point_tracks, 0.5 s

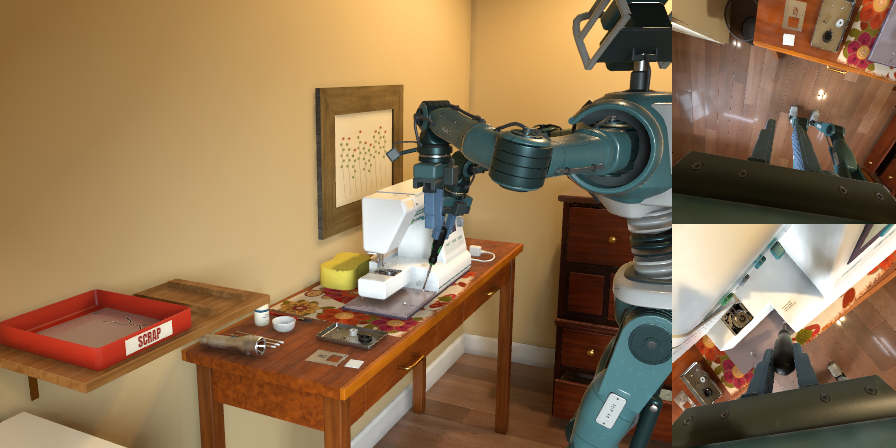R 289 29 1891, -23 90 37, 84 -1 55, 25. L 196 -6 1379, 1 98 22, 49 -20 85, 24. Base. Camera 1382, -2 -98 -21
0: (452.6, 193.7, 1.847)
1: (433.5, 233.6, 1.878)
2: (445.8, 233.3, 1.903)
10: (433.6, 160.6, 1.353)
11: (436.4, 217.8, 1.398)
12: (428.4, 222.0, 1.361)
base: (0.000, 0.000, 0.000)

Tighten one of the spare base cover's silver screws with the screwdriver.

0: (452.6, 193.3, 1.845)
1: (440.4, 234.6, 1.879)
2: (439.0, 231.7, 1.898)
10: (433.7, 160.7, 1.354)
11: (436.6, 217.9, 1.399)
12: (428.5, 222.2, 1.361)
